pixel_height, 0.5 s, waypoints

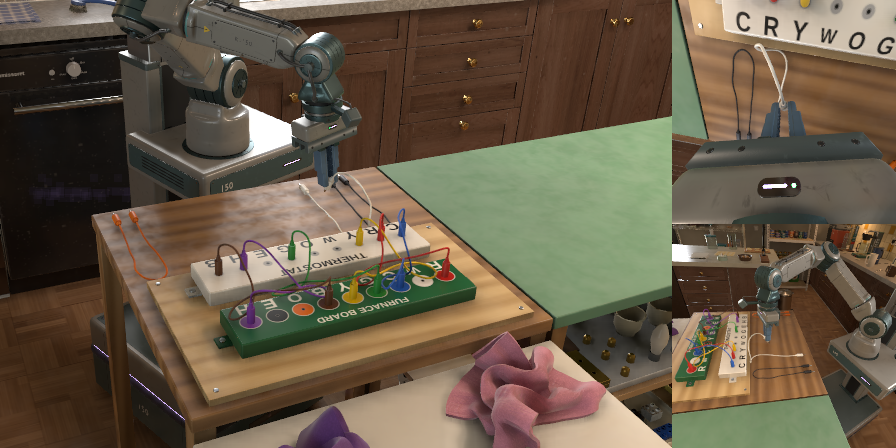R 18 666 1364, 11 99 2, -76 10 -64, 11. Base. Camera 770, 2 49 87, 100 -5 0

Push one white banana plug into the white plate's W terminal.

R330196110453486467489 B500500500
